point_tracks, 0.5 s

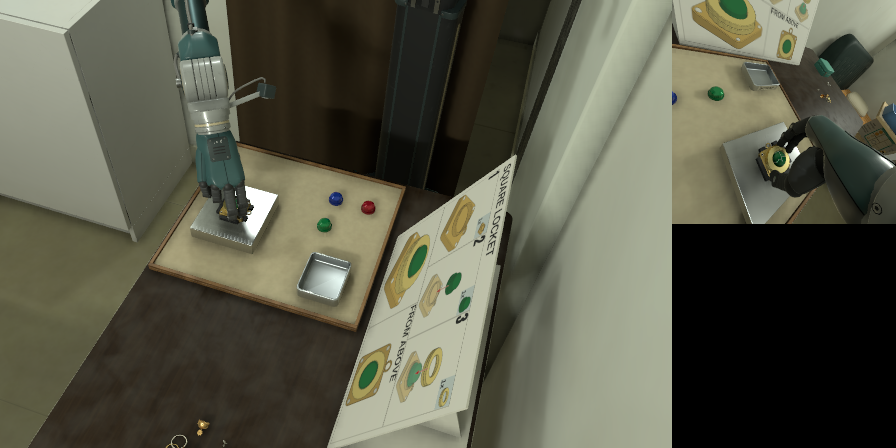R -185 -40 1124, -6 64 77, 29 74 -60, 35, tips 15 22 124, 24 73 126, 6 71 125, -10 43 56, -22 42 51. Base. Camera 901, 4 -64 -77
0: (227.4, 152.4, 1.032)
1: (229.5, 189.9, 1.140)
2: (235.3, 211.9, 1.107)
3: (0.015, 0.022, 0.124)
4: (0.024, 0.073, 0.126)
5: (0.006, 0.071, 0.125)
6: (-0.010, 0.043, 0.056)
7: (-0.022, 0.042, 0.051)
base: (0.000, 0.000, 0.000)

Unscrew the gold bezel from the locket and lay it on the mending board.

0: (227.1, 153.9, 1.031)
1: (224.1, 196.3, 1.131)
2: (240.5, 206.9, 1.117)
3: (0.016, 0.035, 0.121)
4: (0.023, 0.063, 0.124)
5: (0.006, 0.066, 0.123)
6: (-0.010, 0.042, 0.056)
